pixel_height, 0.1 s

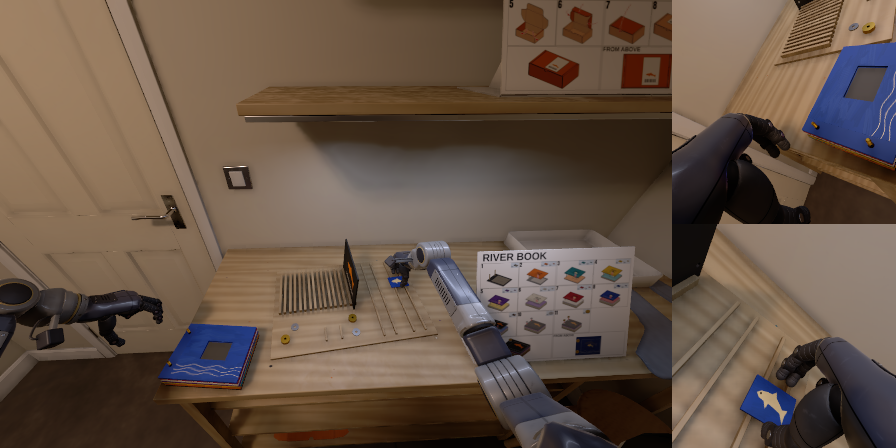R 220 624 572, 0 100 0, -15 0 99, 47, tips 15 16 124, 23 78 125, 7 78 125, -10 40 66, -21 39 60. L -485 547 332, 0 100 0, -61 0 -79, 63, tips 15 -8 124, 23 -86 125, 6 -86 125, -10 -40 66, -21 -39 59. Base. Camera 665, 0 57 82, 100 0 0

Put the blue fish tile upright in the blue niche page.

R397278031500500500499t500500500r500500500l500500500 L138328117500500500499t500500500m500500500r500500500l500500500 B500500500
